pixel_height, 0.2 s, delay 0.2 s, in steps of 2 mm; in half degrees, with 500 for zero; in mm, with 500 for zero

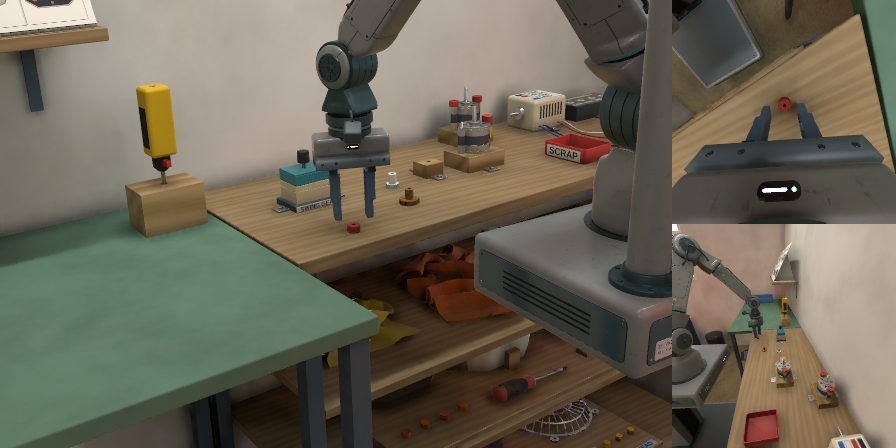R 9 418 1168, 1 100 0, -99 1 -13, 38. Camera 1252, -2 35 94, 100 4 0

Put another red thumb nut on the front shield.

R352219410
